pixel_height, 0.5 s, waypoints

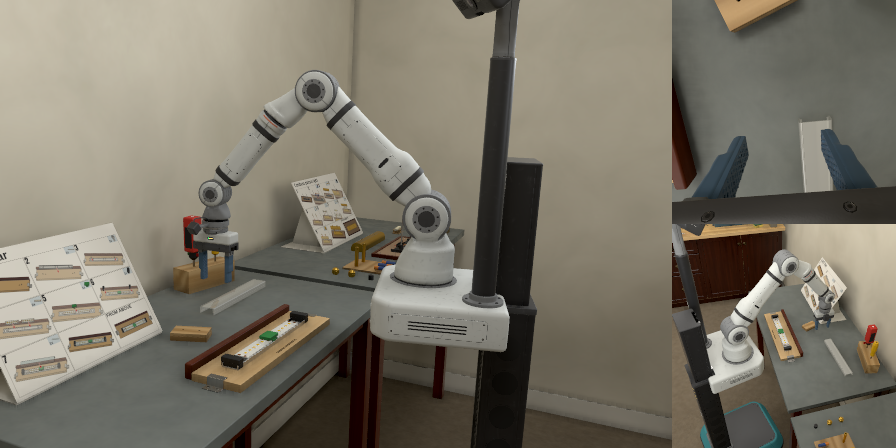R -302 468 1569, 0 100 -1, -92 1 38, 64. Base. Camera 587, 1 20 98, 100 -3 0

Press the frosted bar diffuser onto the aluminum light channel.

R213276097501499500500 B500500500
